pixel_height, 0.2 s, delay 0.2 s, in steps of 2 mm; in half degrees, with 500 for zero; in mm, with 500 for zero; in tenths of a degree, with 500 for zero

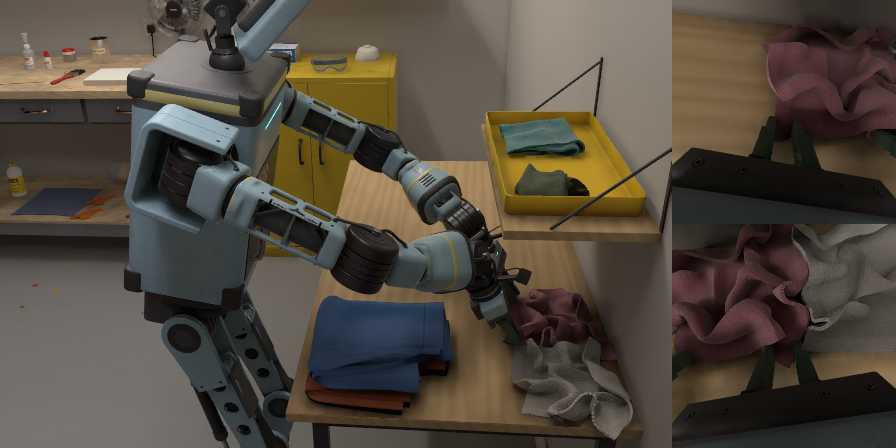R 342 899 1251, 49 87 -3, -6 0 -100, 26. L 375 898 1408, 55 81 -19, -32 -1 -95, 23. Base. Camera 1717, -2 45 89, 100 4 0

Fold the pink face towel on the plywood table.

R513336407500500501492 L512295407501499501496
